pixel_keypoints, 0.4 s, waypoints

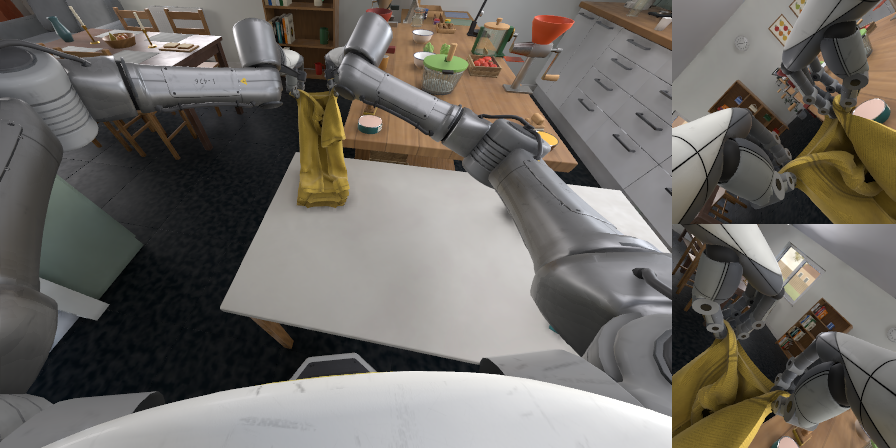R 0 -399 672, -3 26 96, -42 -88 22, 0, tips 18 46 133, 26 60 136, 7 60 136, -11 54 131. L -117 -389 666, -3 26 96, -27 93 -26, 0, tips 18 -47 132, 24 -61 135, 6 -59 135, -11 -57 131. Base. Camera 1412, 0 -60 -80

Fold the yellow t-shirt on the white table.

R500257574499314562497308561t501516493i497488495m499494497r500500500 L455260573461317562462310561t501487494i499511496m501503498r500500500 B500501500
